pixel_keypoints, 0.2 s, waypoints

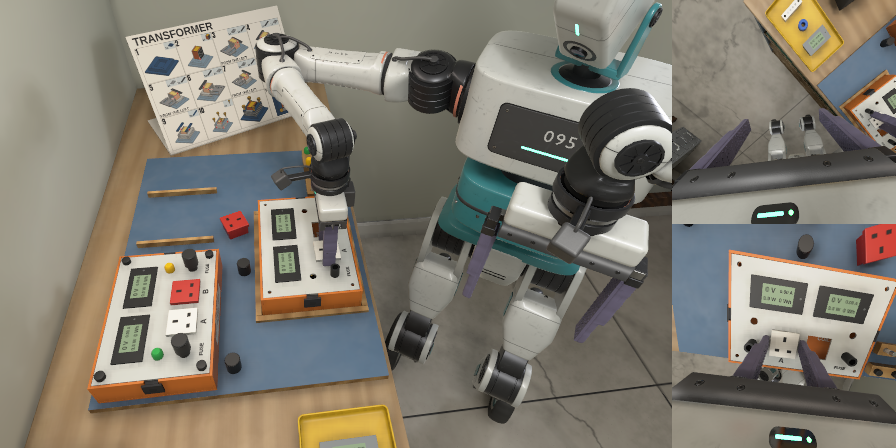R -18 47 914, -4 70 72, -14 -71 69, 55. L 237 104 576, -4 70 72, -89 -35 29, 128. Base. Camera 771, 4 -70 -72

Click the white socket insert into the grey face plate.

R492468499492556497488511501 L723527500 B500500500
